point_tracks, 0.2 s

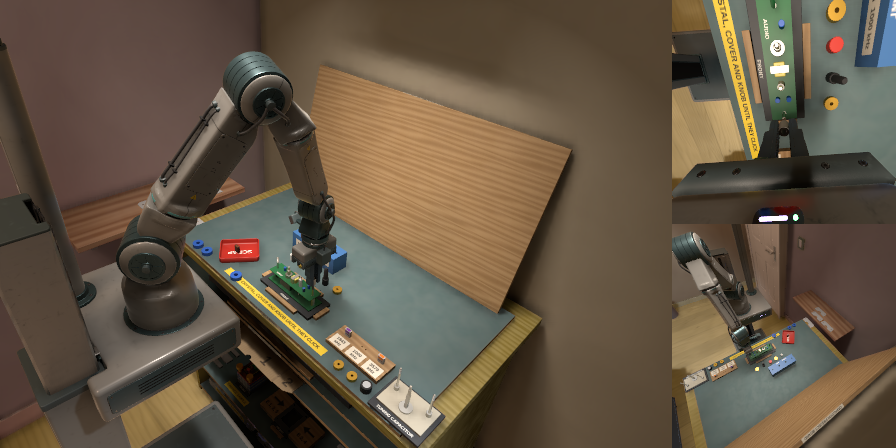R -59 144 1163, -6 83 56, 71 -35 60, 12. Base. Camera 1700, 7 -83 -56
0: (313.8, 241.0, 1.096)
1: (307.6, 280.7, 1.153)
2: (316.9, 275.4, 1.173)
base: (0.000, 0.000, 0.000)

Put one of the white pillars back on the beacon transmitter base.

0: (313.7, 242.3, 1.099)
1: (307.9, 281.7, 1.157)
2: (316.3, 276.8, 1.175)
